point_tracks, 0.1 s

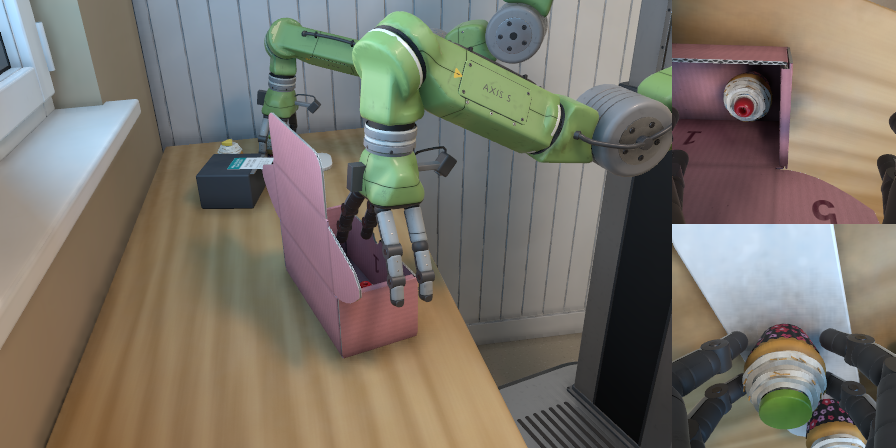R -135 -169 1399, -11 86 49, -23 46 -86, 51, tips 18 -33 147, 18 34 147, -18 34 147, -18 -33 147. L 56 48 761, -4 90 43, 37 41 -83, 126, tips 18 83 143, 18 -82 143, -18 -82 143, -18 82 143. Base. Camera 1326, -6 -88 -46
0: (279.8, 99.6, 1.340)
1: (281.0, 144.3, 1.430)
2: (271.3, 155.4, 1.369)
3: (0.018, -0.033, 0.147)
4: (0.018, 0.034, 0.147)
5: (-0.018, 0.034, 0.147)
6: (-0.018, -0.033, 0.147)
10: (386.5, 171.4, 0.710)
11: (406.8, 290.6, 0.700)
12: (356.0, 236.6, 0.822)
13: (0.018, 0.083, 0.143)
14: (0.018, -0.082, 0.143)
15: (-0.018, -0.082, 0.143)
16: (-0.018, 0.082, 0.143)
base: (0.000, 0.000, 0.000)

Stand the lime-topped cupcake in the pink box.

0: (279.8, 99.6, 1.340)
1: (280.4, 145.0, 1.426)
2: (271.9, 154.6, 1.373)
3: (0.018, -0.028, 0.147)
4: (0.018, 0.028, 0.147)
5: (-0.018, 0.029, 0.147)
6: (-0.018, -0.028, 0.147)
10: (386.5, 171.5, 0.710)
11: (406.8, 290.6, 0.700)
12: (356.0, 236.7, 0.821)
